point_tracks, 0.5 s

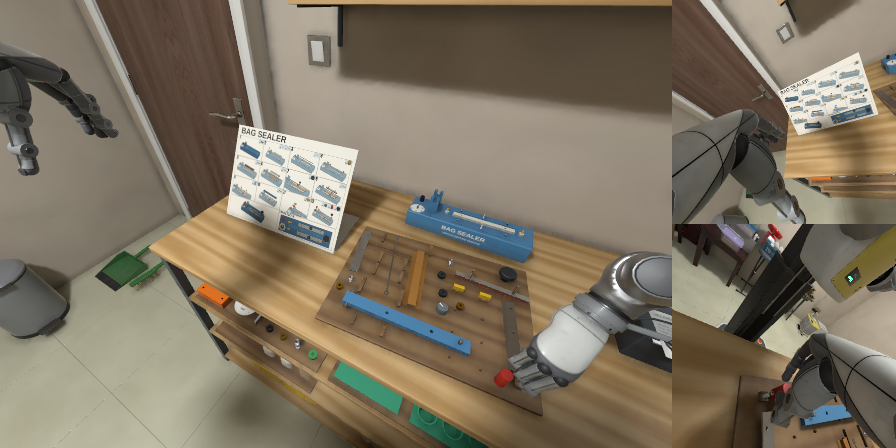R 342 270 470, -12 69 72, -81 35 -47, 8, tips 17 33 122, 18 68 124, 7 47 81, -11 43 71. L -374 -112 373, 0 76 64, -6 64 -76, 104, tips 9 10 133, 25 -112 135, 6 -113 135, -11 -113 131. Base. Camera 569, 0 -76 -65
0: (579.2, 351.5, 0.384)
1: (529.8, 369.3, 0.476)
2: (522.6, 379.0, 0.463)
3: (0.017, 0.033, 0.122)
4: (0.018, 0.068, 0.124)
5: (0.007, 0.047, 0.081)
6: (-0.011, 0.043, 0.071)
10: (3.1, 41.8, 0.296)
11: (30.8, 164.6, 0.326)
12: (103.7, 128.0, 0.421)
13: (0.009, 0.010, 0.133)
14: (0.025, -0.112, 0.135)
15: (0.006, -0.113, 0.135)
16: (-0.011, -0.113, 0.131)
base: (0.000, 0.000, 0.000)

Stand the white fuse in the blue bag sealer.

0: (572.2, 353.4, 0.393)
1: (525.1, 371.0, 0.485)
2: (518.0, 380.3, 0.472)
3: (0.016, 0.033, 0.122)
5: (0.007, 0.048, 0.080)
10: (3.4, 41.6, 0.296)
11: (30.9, 164.4, 0.326)
12: (103.9, 127.9, 0.420)
